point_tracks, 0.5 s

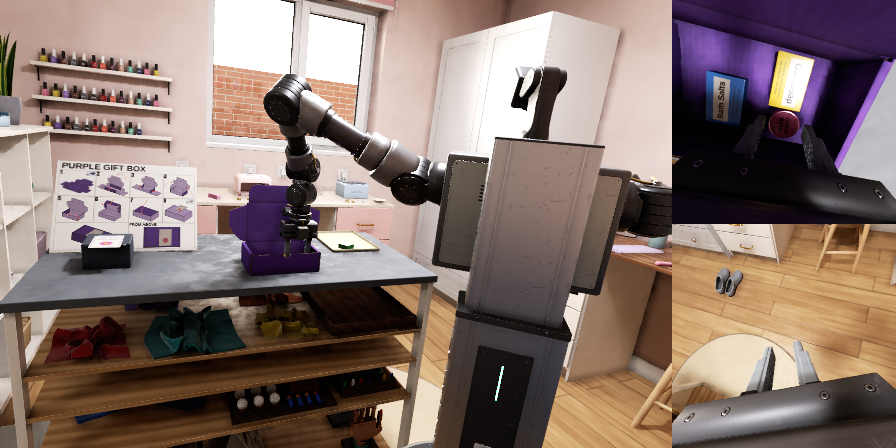R 765 256 1365, 29 73 62, 78 20 -59, 26. L -125 110 1257, -10 96 26, 91 -1 41, 51. Base. Camera 1238, 9 -97 -23
0: (560.4, 275.1, 1.290)
1: (550.6, 295.6, 1.378)
2: (565.6, 299.8, 1.351)
10: (298.5, 221.1, 1.226)
11: (306.1, 257.1, 1.271)
12: (284.8, 258.2, 1.242)
base: (0.000, 0.000, 0.000)

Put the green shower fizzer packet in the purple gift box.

0: (560.8, 275.3, 1.289)
1: (550.9, 295.7, 1.378)
2: (565.8, 300.0, 1.350)
10: (316.5, 199.8, 1.243)
11: (324.0, 236.2, 1.287)
12: (302.2, 236.5, 1.260)
